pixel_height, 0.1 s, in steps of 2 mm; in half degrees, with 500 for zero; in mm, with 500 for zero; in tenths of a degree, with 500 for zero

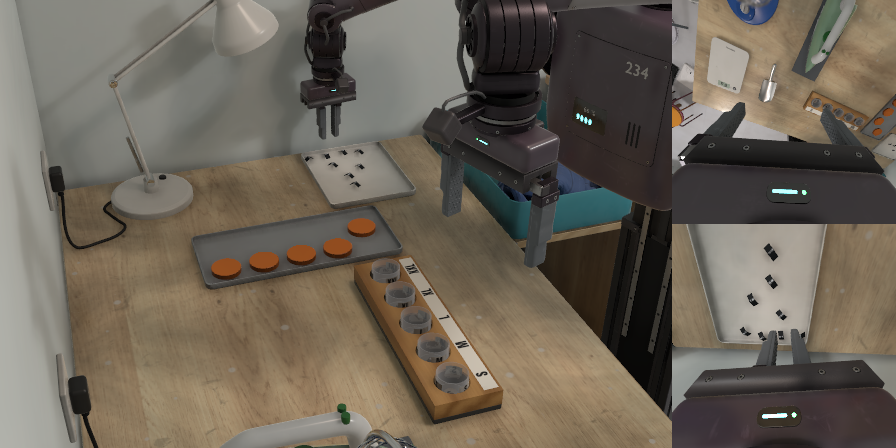R -27 889 1781, -1 100 0, -90 0 -43, 19. L 154 505 788, 0 100 0, -59 0 81, 110. Base. Camera 1774, -1 53 84, 100 1 0

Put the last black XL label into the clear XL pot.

R329133441499488499500 L491226634 B500500500
